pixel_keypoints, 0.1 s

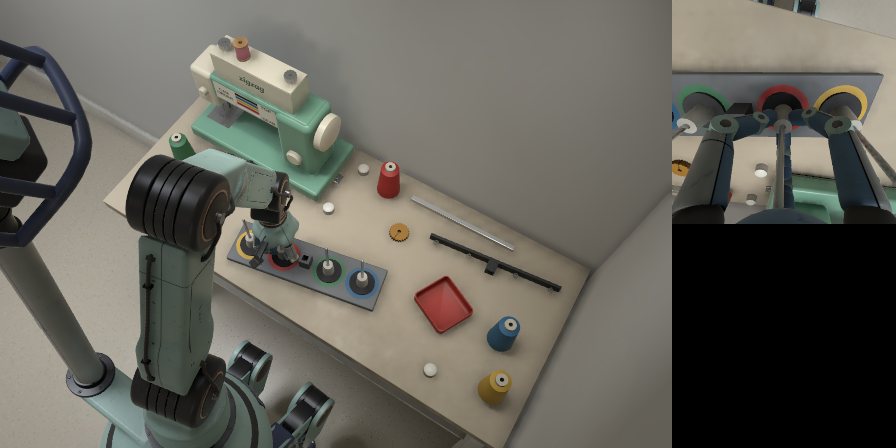R -119 54 1303, 4 47 88, -62 -68 39, 15, tips 0 -17 145, 13 7 144, -14 7 145. Base. Camera 1230, -3 -46 -89

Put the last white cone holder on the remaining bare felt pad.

R438497500448541502442530498t500504499i496497498m504498498 B500500500
